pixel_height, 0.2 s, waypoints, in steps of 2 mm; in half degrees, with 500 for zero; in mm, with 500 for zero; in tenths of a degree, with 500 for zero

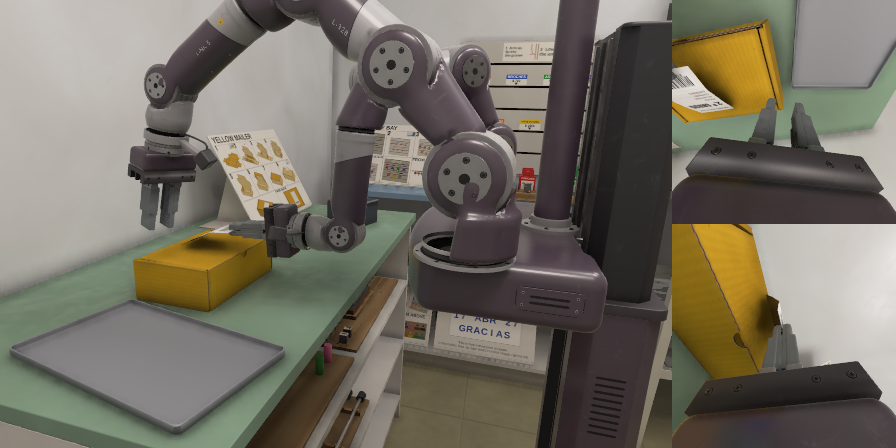R -188 244 917, -94 7 34, -7 -100 2, 0. L -299 199 796, -19 98 8, -63 -6 -78, 24. Base. Camera 1161, 1 24 97, 100 -2 0

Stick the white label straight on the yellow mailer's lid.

R237228458500500500499 B500500500
